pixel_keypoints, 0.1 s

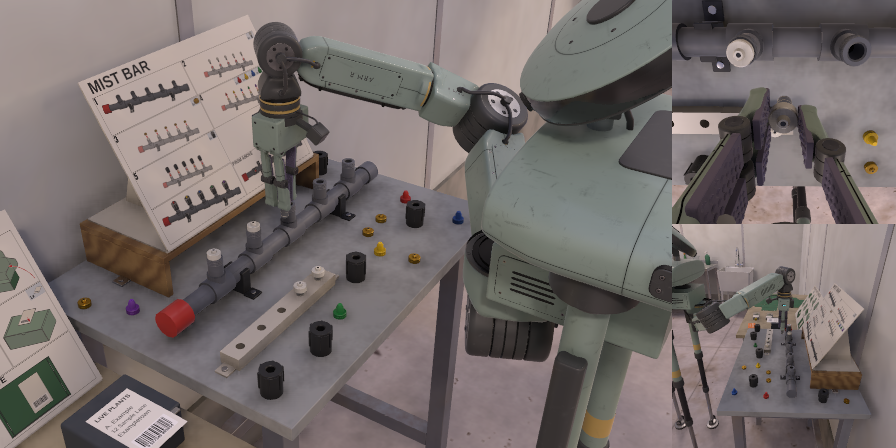R -87 -51 1297, 0 86 51, 55 -43 72, 20. Base. Camera 798, 0 -85 -53

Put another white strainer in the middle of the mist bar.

R446328531444430533454420527 B500500500
